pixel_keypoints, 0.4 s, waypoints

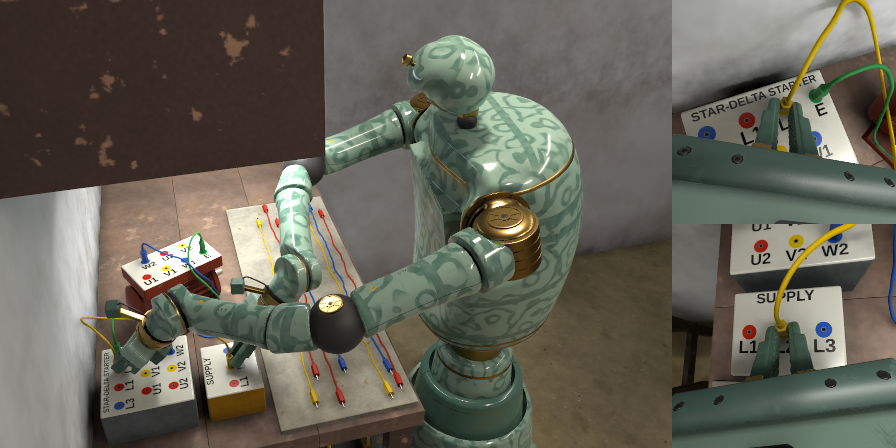R -192 255 1289, -59 79 19, -42 -50 76, 12. L -402 260 1261, -63 54 56, 27 -53 81, 12. Base. Camera 1020, 0 -83 -56

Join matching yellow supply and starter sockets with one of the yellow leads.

R434625500401701504398691497 L317661500289698496284710503 B500500500
